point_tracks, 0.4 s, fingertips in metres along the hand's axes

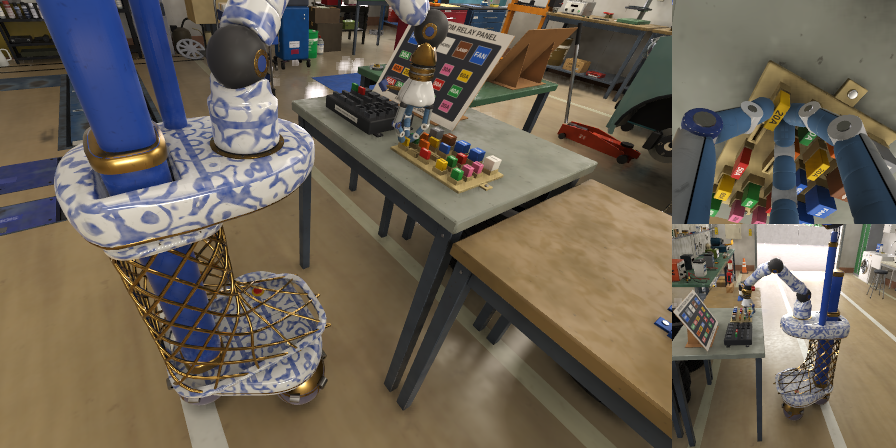R 194 -238 877, -7 77 63, 85 -29 45, 6, tips 0 -18 147, 6 4 147, -7 4 147. Base. Camera 1254, 7 -77 -63
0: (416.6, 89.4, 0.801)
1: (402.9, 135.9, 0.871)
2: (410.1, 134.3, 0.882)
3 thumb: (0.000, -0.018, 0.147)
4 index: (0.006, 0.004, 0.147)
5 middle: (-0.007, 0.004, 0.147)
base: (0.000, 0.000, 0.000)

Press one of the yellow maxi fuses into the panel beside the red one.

0: (417.0, 87.0, 0.797)
1: (399.9, 134.7, 0.862)
2: (413.6, 131.7, 0.884)
3 thumb: (0.000, 0.010, 0.129)
4 index: (-0.026, -0.015, 0.116)
5 middle: (0.025, -0.014, 0.117)
